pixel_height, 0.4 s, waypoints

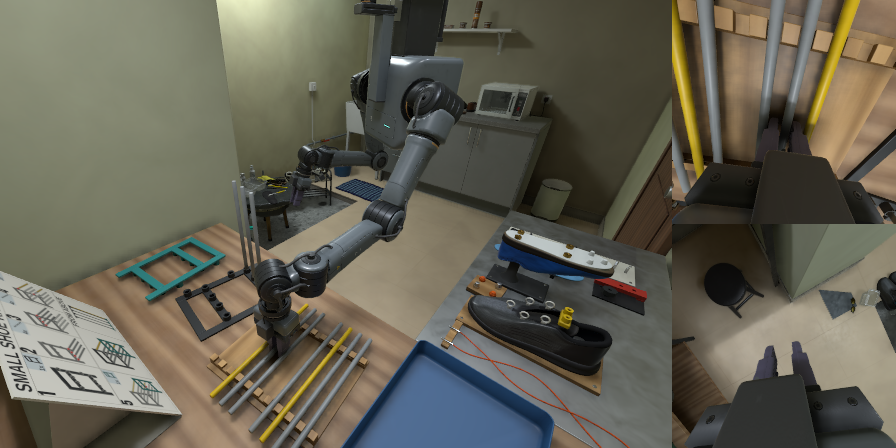R -160 599 1204, -28 96 -10, -51 -6 86, 24. L -115 626 478, 0 100 0, -83 0 56, 18. Base. Camera 644, 2 51 86, 100 -3 0

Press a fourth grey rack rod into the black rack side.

R294200045 L278347018500500500482 B500500500
